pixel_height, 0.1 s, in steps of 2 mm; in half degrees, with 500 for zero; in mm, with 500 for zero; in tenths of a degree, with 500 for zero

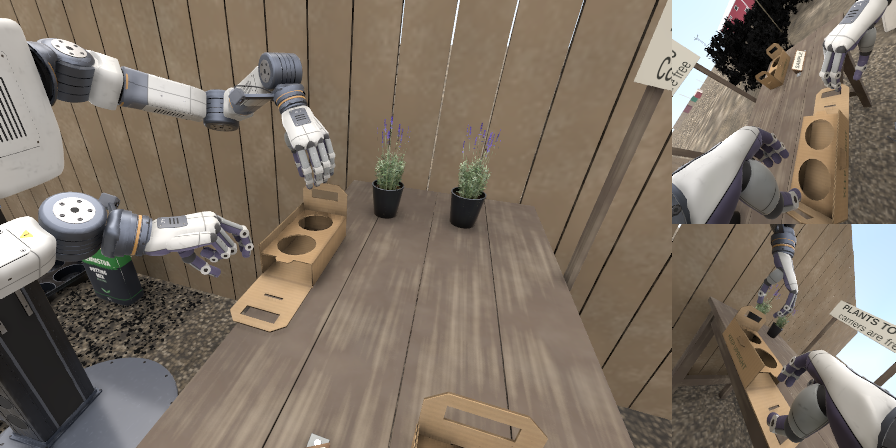R -181 341 479, 44 87 22, 78 -50 38, 45, tips 15 17 124, 23 77 126, 6 77 125, -10 40 66, -22 39 60. L -57 257 669, 15 99 9, -40 -2 92, 45, tips 15 -17 124, 21 -77 125, 4 -77 125, -12 -78 122, -28 -80 109. Base. Camera 1241, 1 48 87, 100 -2 0

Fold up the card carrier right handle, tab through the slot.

R224268444502500495501t500499500i500500500m500500499r500500500l501500500 L306185486515502502499t500500500r500500500l501501501 B500500500
